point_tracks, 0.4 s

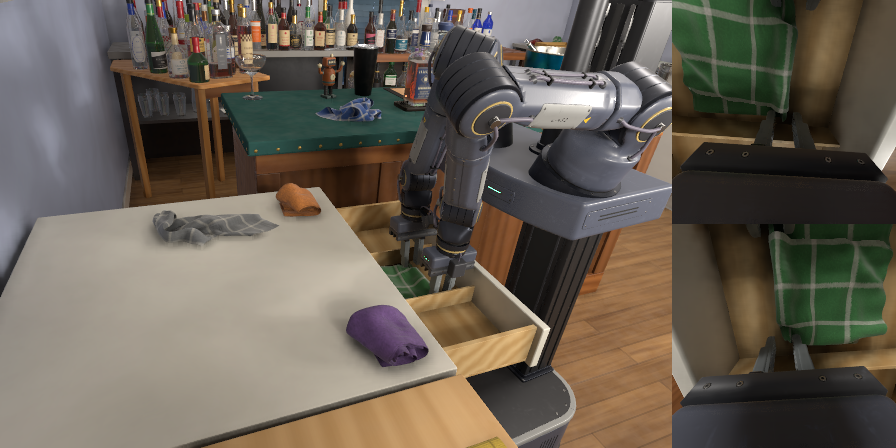R 191 92 1109, -1 91 41, -94 14 -32, 24. L 239 156 1000, -6 85 53, 94 -13 32, 24. Base. Camera 1301, 4 -87 -49
0: (413.6, 215.9, 1.060)
1: (417.4, 257.8, 1.116)
2: (402.2, 260.6, 1.102)
10: (449.4, 248.4, 0.936)
11: (447.1, 289.2, 1.007)
12: (430.7, 292.7, 0.992)
base: (0.000, 0.000, 0.000)

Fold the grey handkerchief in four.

0: (416.4, 214.7, 1.062)
1: (420.0, 256.6, 1.118)
2: (404.9, 259.4, 1.104)
10: (452.2, 247.1, 0.938)
11: (449.8, 288.0, 1.009)
12: (433.4, 291.5, 0.995)
